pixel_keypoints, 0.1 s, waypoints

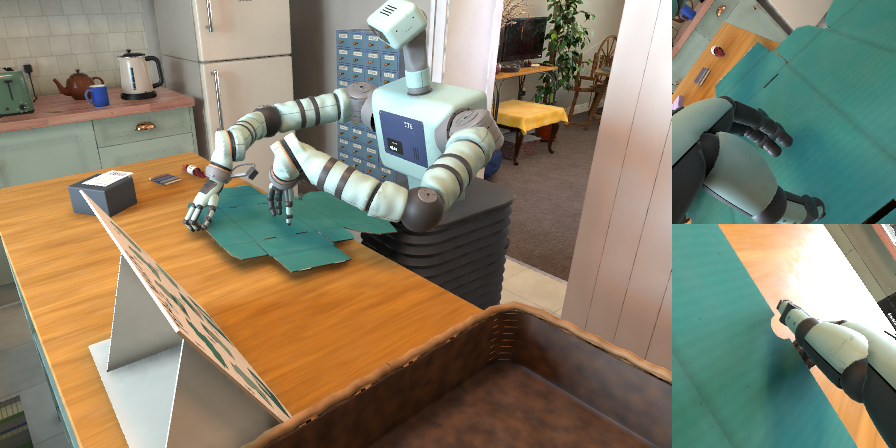R -303 8 1231, 5 89 45, -68 36 -64, 0, tips 54 80 67, 19 67 88, 4 71 93. L -126 -20 1204, 2 91 42, 49 36 -79, 50, tips 13 -8 105, 18 -70 105, 3 -71 105. Base. Camera 522, -1 -91 -41

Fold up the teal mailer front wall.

R367435500t500500500i500501500m500500500 L442431509450509510440495505t500500500i500500500m500500500 B500499500
